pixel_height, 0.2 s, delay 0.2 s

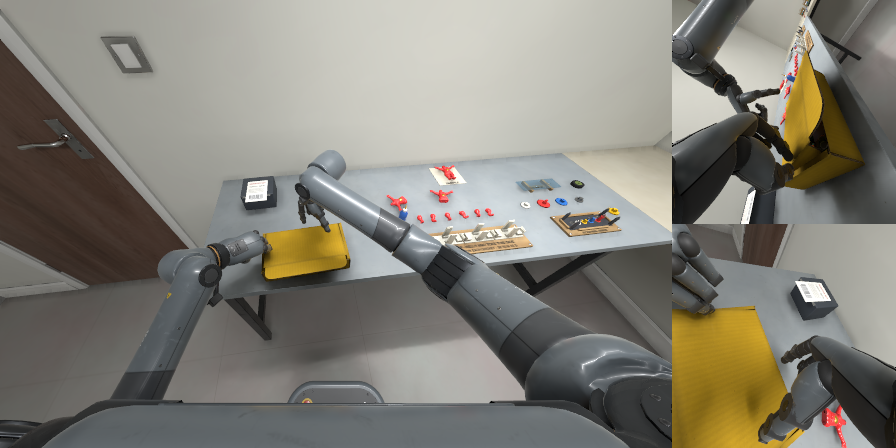R -64 544 461, 20 95 -24, -68 31 66, 61, tips 17 -6 124, 28 99 125, 6 44 75, -13 40 67. L -222 559 367, -2 84 54, -86 26 -44, 0, tips 17 -38 121, 24 -56 123, 6 -44 66, -13 -41 58. Base. Head 0 50. Camera 645, 0 77 64, 100 0 0

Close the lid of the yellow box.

R309226074489512500499t500500500i500500500m500500500r500500500 L260249085500500500504t499506502i501493503m500500510r500501509 B500500500
